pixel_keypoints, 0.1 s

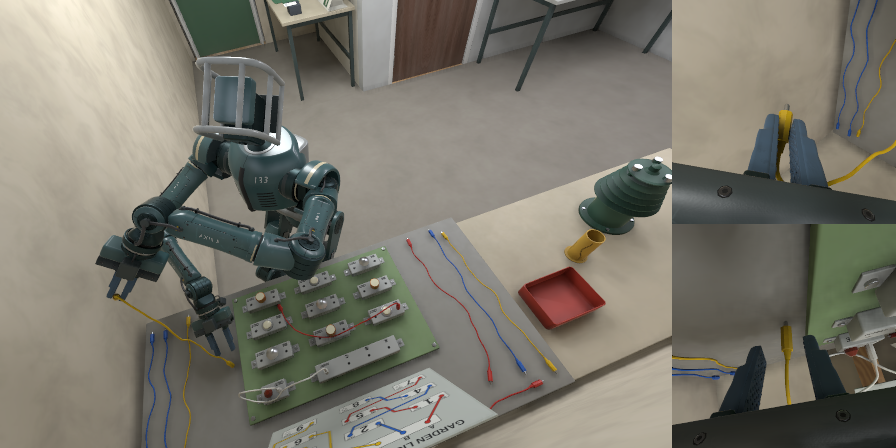R -349 394 940, 36 93 5, 92 -37 11, 36. L -464 147 638, -55 79 28, 80 40 44, 12. Base. Camera 1005, -9 -59 -80

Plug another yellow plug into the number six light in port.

R379645507384704501401693500 L304537501288603497278599505
